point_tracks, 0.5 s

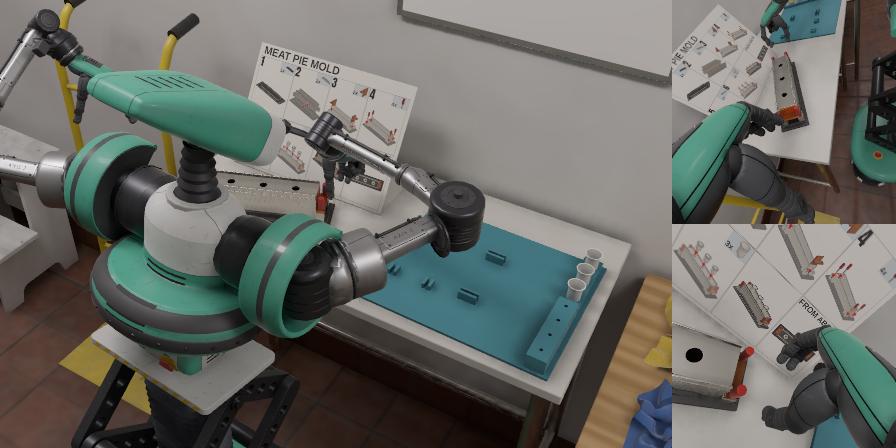R 5 -86 1694, -1 79 62, 43 -55 71, 53, tips 15 11 124, 24 79 125, 7 79 126, -10 41 66, -21 39 60. L -497 -228 1662, 0 91 42, -100 2 -5, 96, tips 15 12 123, 21 -106 124, 4 -106 125, -13 -107 122, -28 -104 102. Base. Camera 1105, 2 -78 -63
0: (338.2, 137.0, 1.619)
1: (330.1, 192.5, 1.668)
2: (344.3, 175.3, 1.720)
3: (0.015, 0.011, 0.124)
4: (0.024, 0.079, 0.125)
5: (0.007, 0.079, 0.126)
6: (-0.010, 0.041, 0.066)
7: (-0.021, 0.039, 0.060)
10: (97.1, 61.5, 1.611)
11: (76.9, 117.4, 1.659)
12: (131.5, 116.6, 1.665)
13: (0.015, 0.012, 0.123)
14: (0.021, -0.106, 0.124)
15: (0.004, -0.106, 0.125)
16: (-0.013, -0.107, 0.122)
17: (-0.028, -0.104, 0.102)
base: (0.000, 0.000, 0.000)

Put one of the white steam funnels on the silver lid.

0: (395.7, 147.3, 1.593)
1: (384.0, 201.7, 1.646)
2: (400.8, 187.4, 1.688)
3: (0.015, 0.016, 0.124)
4: (0.024, 0.078, 0.125)
5: (0.006, 0.078, 0.126)
6: (-0.010, 0.040, 0.066)
7: (-0.021, 0.039, 0.059)
10: (97.2, 61.7, 1.611)
11: (76.8, 117.5, 1.659)
12: (131.5, 116.8, 1.665)
